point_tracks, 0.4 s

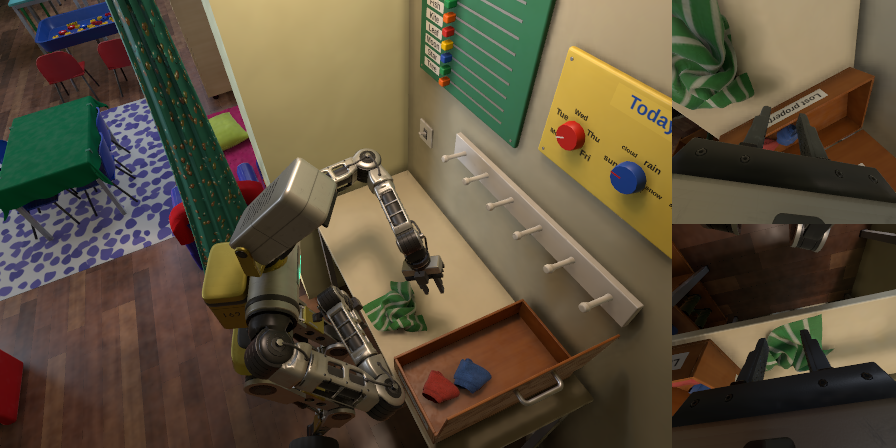R 73 300 1319, 42 44 79, -43 -68 60, 45. L 296 198 1261, 45 71 54, 85 -16 -50, 37. Base. Camera 1284, -12 -65 -75
0: (342.7, 307.3, 1.224)
1: (362.9, 326.3, 1.300)
2: (353.5, 309.6, 1.339)
10: (419.2, 262.1, 1.196)
11: (441.9, 287.5, 1.247)
12: (423.7, 289.1, 1.275)
base: (0.000, 0.000, 0.000)

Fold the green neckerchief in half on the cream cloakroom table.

0: (344.0, 294.3, 1.268)
1: (363.6, 313.8, 1.342)
2: (353.3, 298.9, 1.382)
10: (404.7, 239.5, 1.306)
11: (417.7, 268.7, 1.362)
12: (400.2, 269.0, 1.378)
